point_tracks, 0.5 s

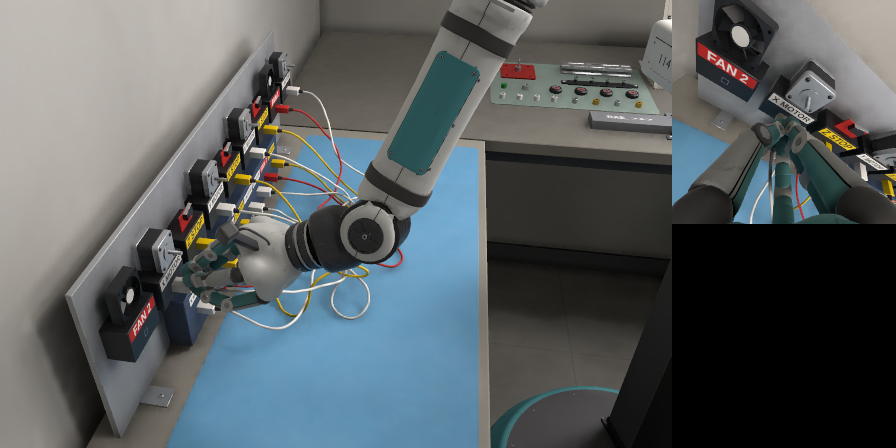R -178 67 813, -88 25 39, 31 -32 90, 2, tips 0 -7 149, 10 -1 151, 0 5 149, -10 11 147, -11 -3 145. Camera 688, -1 -81 -59
0: (275.8, 253.4, 0.766)
1: (192.5, 278.6, 0.804)
2: (201.1, 271.9, 0.823)
3: (0.000, -0.007, 0.149)
4: (0.010, -0.001, 0.151)
5: (0.000, 0.005, 0.149)
6: (-0.010, 0.011, 0.147)
7: (-0.011, -0.003, 0.145)

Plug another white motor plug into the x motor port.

0: (289.7, 262.7, 0.770)
1: (201.2, 280.1, 0.800)
2: (209.7, 273.0, 0.822)
3: (0.000, -0.010, 0.146)
4: (0.011, -0.003, 0.146)
5: (0.006, 0.009, 0.147)
6: (-0.005, 0.008, 0.146)
7: (-0.010, -0.003, 0.146)
